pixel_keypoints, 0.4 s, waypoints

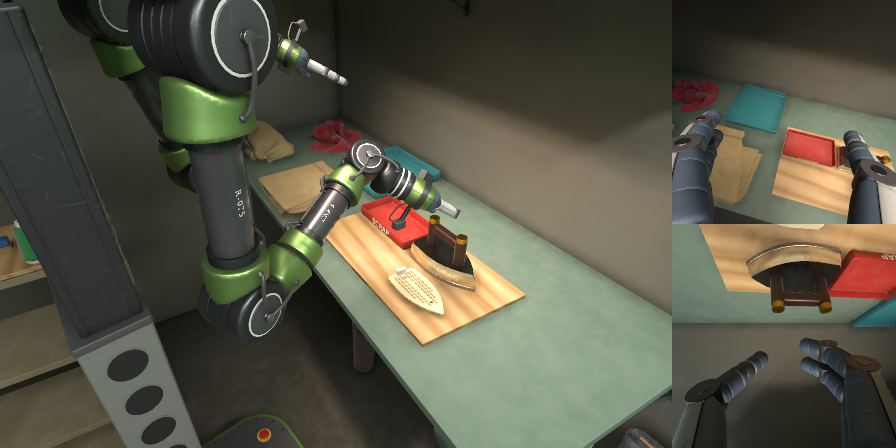R 234 -34 940, 62 23 75, -64 -40 66, 34, tips 0 -26 145, 12 25 147, -12 25 147. L -31 -383 1111, 67 19 71, 61 41 -68, 126, tips 0 75 145, 12 -74 147, -12 -74 147. Base. Camera 1646, -4 -84 -55

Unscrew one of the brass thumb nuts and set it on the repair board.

R606428545625492533604475537t500500500i500500500m500500500 L452246501
